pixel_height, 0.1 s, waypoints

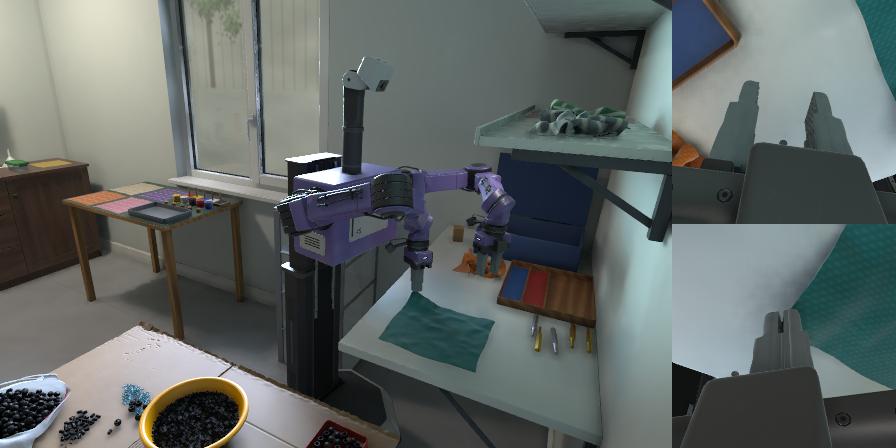R 266 605 1145, 4 99 -14, 28 -15 -95, 2. L 469 533 1122, -1 100 0, -96 -1 -29, 37. Base. Camera 651, 1 33 94, 100 -2 0

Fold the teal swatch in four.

R411289024501499500503 L486270116500500500500 B500500500
